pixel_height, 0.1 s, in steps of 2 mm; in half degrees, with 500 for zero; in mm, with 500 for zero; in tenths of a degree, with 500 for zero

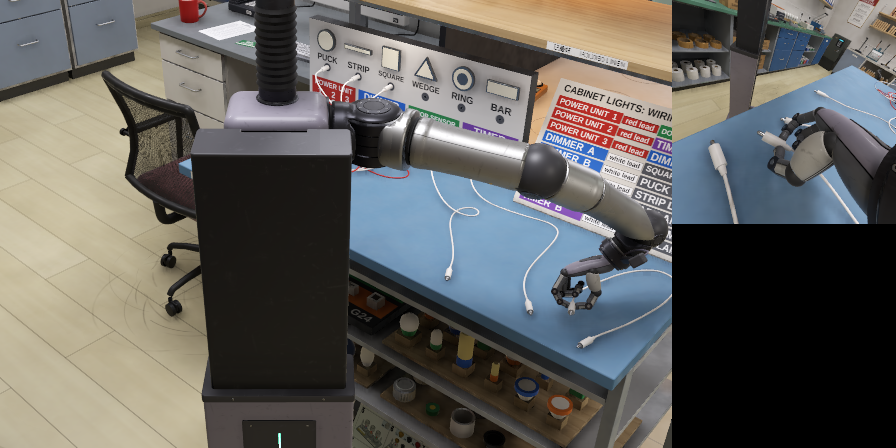R 447 918 1202, -18 89 -41, -91 1 41, 1, tips 15 29 89, 18 48 91, 6 36 56, -8 34 50. Base. Camera 1796, 1 52 85, 100 -1 0

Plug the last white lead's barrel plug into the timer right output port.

R564284448503468494499t501508496i500491495m500500498r500500499 B500500500
